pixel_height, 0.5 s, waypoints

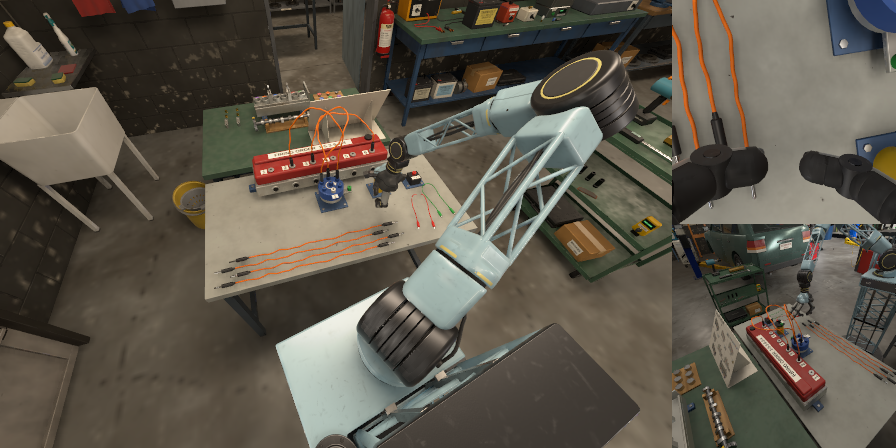R 170 822 735, -22 97 7, -6 -9 99, 21, tips 0 -23 158, 30 122 160, 0 21 160, -30 125 157. Base. Camera 975, 0 81 59, 100 0 0

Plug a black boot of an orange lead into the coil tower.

R387212075509458471499t500500499i500504496m500500500r500500500 B500500500
